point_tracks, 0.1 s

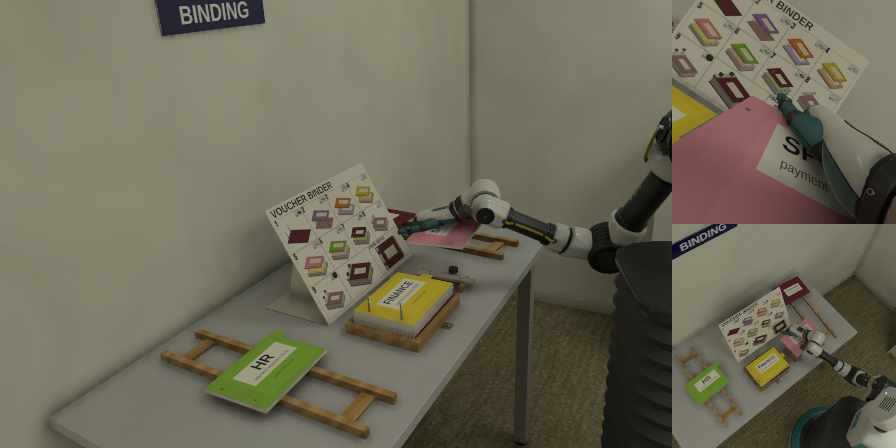R 217 65 1527, -30 88 36, -86 -41 30, 0, tips 63 97 79, 22 47 65, 5 49 62, -13 46 57, -29 46 54. Base. Camera 696, -9 -93 -36
0: (433.0, 206.9, 1.483)
1: (420.3, 249.0, 1.524)
2: (413.5, 245.8, 1.530)
3: (0.063, 0.097, 0.079)
4: (0.022, 0.047, 0.065)
5: (0.005, 0.049, 0.062)
6: (-0.013, 0.046, 0.057)
7: (-0.029, 0.046, 0.054)
base: (0.000, 0.000, 0.000)

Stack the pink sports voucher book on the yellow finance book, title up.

0: (432.8, 206.8, 1.483)
1: (420.3, 248.9, 1.523)
2: (413.4, 245.8, 1.529)
3: (0.064, 0.095, 0.080)
4: (0.022, 0.047, 0.062)
5: (0.005, 0.050, 0.060)
6: (-0.013, 0.047, 0.055)
7: (-0.029, 0.047, 0.054)
base: (0.022, 0.055, -0.001)
